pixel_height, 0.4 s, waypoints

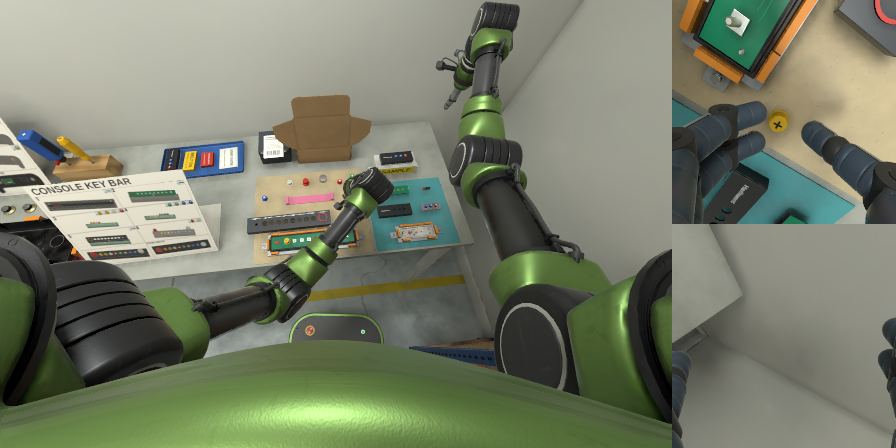R 374 527 754, 14 71 70, 14 -71 69, 126, tips 0 -75 146, 12 74 147, -12 74 147. L 63 770 410, 3 100 -5, -58 5 81, 24, tips 0 21 145, 12 -20 147, -12 -20 146. Camera 835, 0 90 43, 100 0 0

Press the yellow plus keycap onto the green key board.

R453079307t500500500i500500500m500500500 L359211055501497499501t500500500i500500500m500501500
